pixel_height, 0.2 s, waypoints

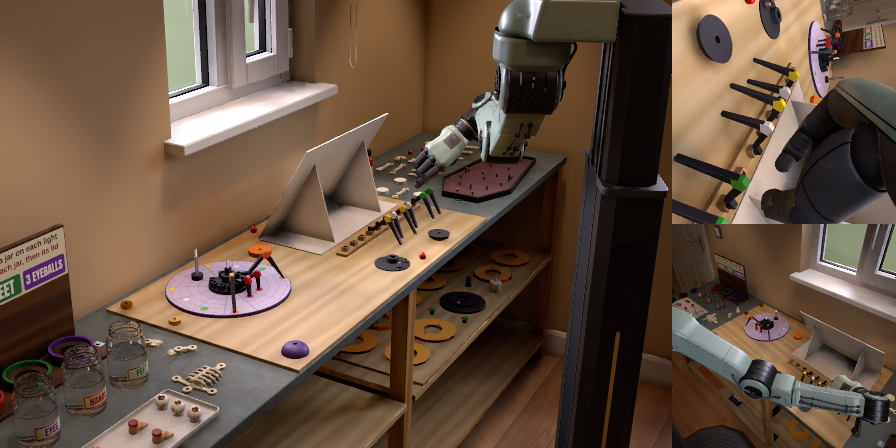R 242 863 2472, -53 79 31, -51 -1 -86, 9, tips 19 36 148, 21 77 150, 8 53 89, -13 48 80. Base. Camera 979, 0 37 93, 100 -1 0

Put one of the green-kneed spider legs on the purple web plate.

R423180113500500499501t500500500i500500500m500500500r500500500 B500500500
